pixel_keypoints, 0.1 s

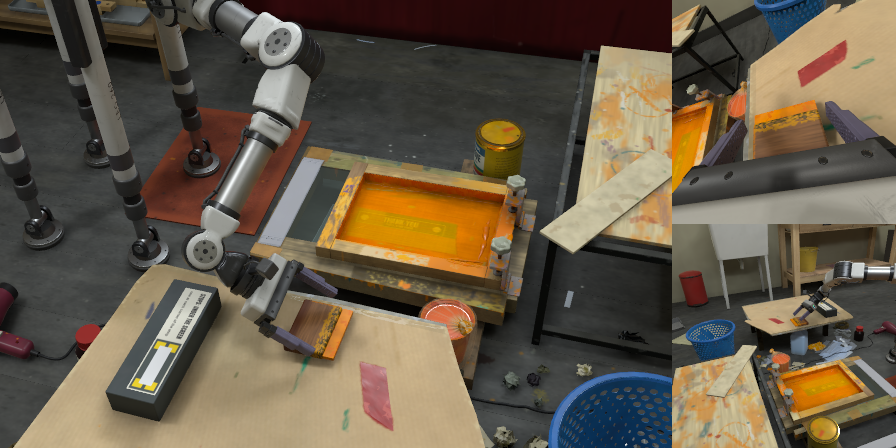R -30 159 1392, 83 52 22, -30 74 -61, 110. Base. Camera 1359, -5 -73 -68

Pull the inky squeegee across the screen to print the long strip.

R422589503494598502470691502 B500500500
